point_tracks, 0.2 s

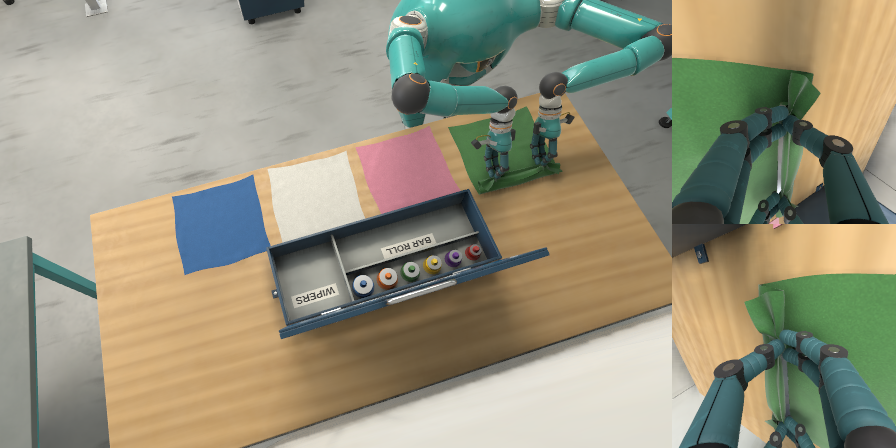R 489 -156 1302, 15 77 62, -24 -57 78, 0, tips 0 -8 146, 12 3 147, -12 5 147. L 637 -197 1314, 16 78 60, 23 56 -80, 0, tips 0 7 146, 12 -4 147, -12 -4 148. Base. Camera 1180, -2 -39 -92
0: (498.6, 136.4, 1.228)
1: (497.1, 173.3, 1.294)
2: (493.5, 170.2, 1.310)
3: (0.000, -0.008, 0.146)
4: (0.012, 0.003, 0.147)
5: (-0.012, 0.005, 0.147)
10: (547.0, 123.2, 1.242)
11: (543.8, 160.6, 1.306)
12: (539.8, 157.8, 1.322)
13: (0.000, 0.007, 0.146)
14: (0.012, -0.004, 0.147)
15: (-0.012, -0.004, 0.148)
base: (0.000, 0.000, 0.000)

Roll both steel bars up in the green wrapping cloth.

0: (498.3, 136.2, 1.229)
1: (496.7, 173.0, 1.296)
2: (493.2, 169.9, 1.311)
3: (0.000, 0.007, 0.139)
4: (0.012, -0.008, 0.141)
5: (-0.012, -0.006, 0.141)
10: (546.8, 122.9, 1.244)
11: (543.6, 160.3, 1.308)
12: (539.6, 157.5, 1.324)
13: (0.000, -0.007, 0.139)
14: (0.012, 0.007, 0.142)
15: (-0.012, 0.009, 0.142)
